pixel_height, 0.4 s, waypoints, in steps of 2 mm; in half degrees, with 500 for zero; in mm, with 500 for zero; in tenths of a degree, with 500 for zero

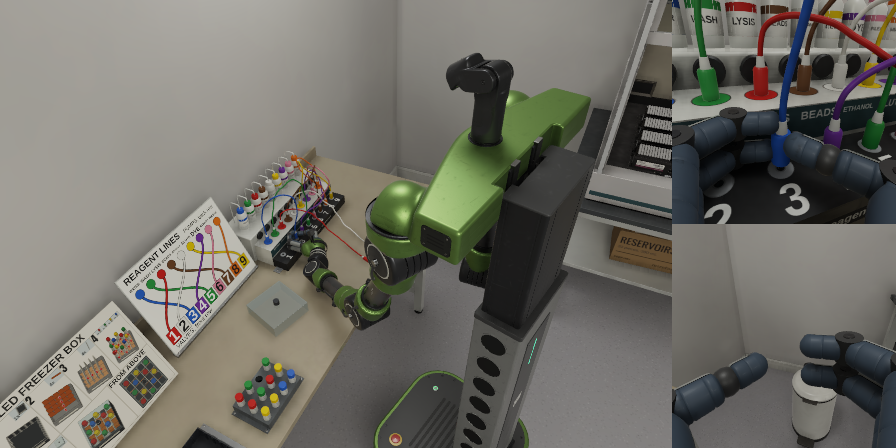R 459 1191 1568, 15 6 99, 99 -8 -15, 22, tips 0 -20 130, 12 19 131, -12 19 131. L -246 1258 1374, -65 0 76, 76 7 65, 3, tips 0 8 124, 12 -11 131, -12 -13 132. Base. Camera 2121, -5 67 74, 100 7 0

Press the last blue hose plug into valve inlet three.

R478174465500500500501t500500500i500500500m500500500 L294236421500500499497t500484489i500517489m500520487 B500500500
